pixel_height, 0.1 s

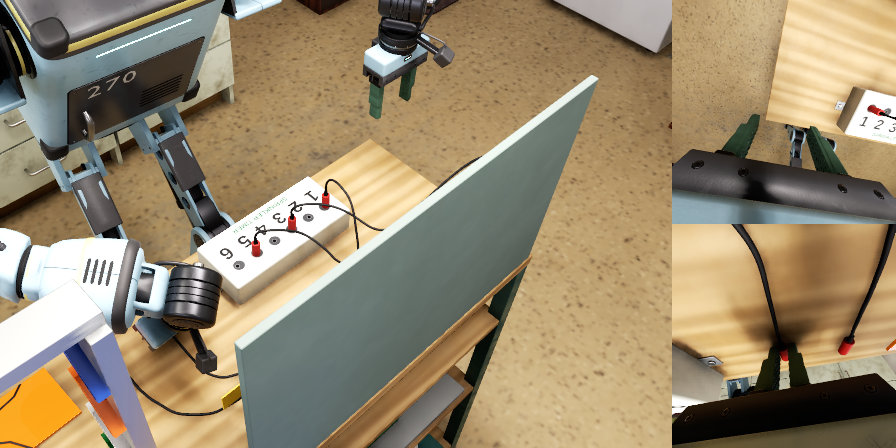R -235 965 606, -37 86 34, -67 0 -74, 13. L 126 824 987, -1 100 -1, -72 -1 -69, 66. Camera 981, 3 76 65, 100 -4 0

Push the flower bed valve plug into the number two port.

R162315034497500497487 L390101157
